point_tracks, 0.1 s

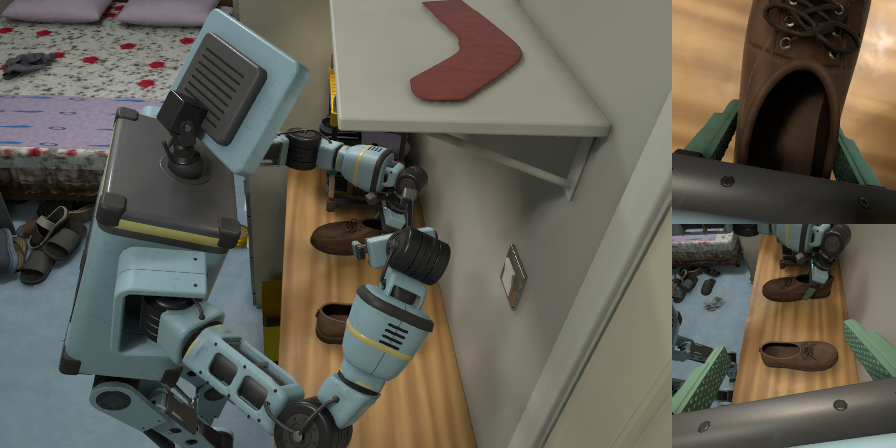R 95 31 1069, -13 -8 99, 98 -19 12, 110. L 108 40 1620, -42 71 56, -5 -64 77, 77. Base. Camera 1152, 5 -76 -64
0: (403.6, 247.8, 0.950)
1: (352.7, 246.7, 1.062)
2: (421.3, 233.0, 1.077)
10: (394.6, 205.9, 1.553)
11: (372.0, 226.1, 1.658)
12: (375.7, 249.2, 1.583)
base: (0.000, 0.000, 0.000)

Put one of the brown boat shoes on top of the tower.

0: (403.5, 247.9, 0.951)
1: (352.6, 246.9, 1.062)
2: (421.2, 233.2, 1.077)
10: (386.2, 187.4, 1.528)
11: (361.4, 211.6, 1.623)
12: (369.2, 232.1, 1.557)
